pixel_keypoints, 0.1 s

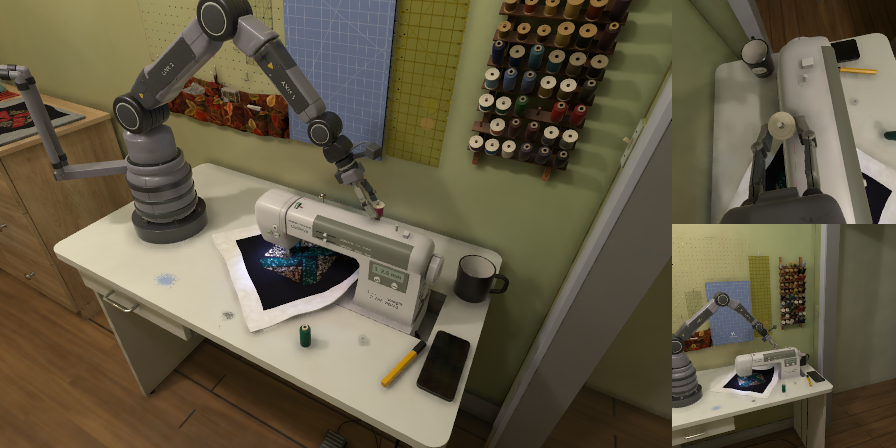R 84 -38 865, 53 79 30, -37 54 -76, 29. Camera 690, 2 -81 -58

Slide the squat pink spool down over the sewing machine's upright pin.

R508405500541462507533485493
